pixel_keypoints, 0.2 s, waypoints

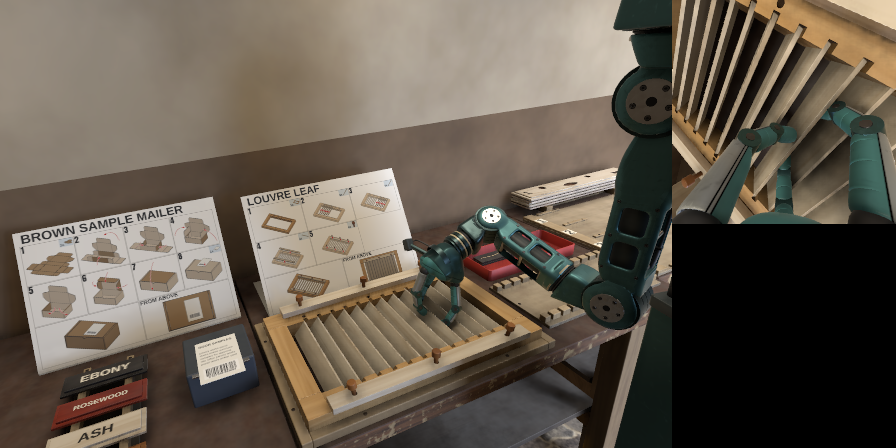R 184 192 895, -38 90 19, 84 26 48, 52, tips 0 8 143, 41 24 153, -41 24 153. Base. Camera 1369, -8 -92 -38

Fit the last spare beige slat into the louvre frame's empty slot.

R606557500568624497596634503t500474515i508504500m492504500 B500500500
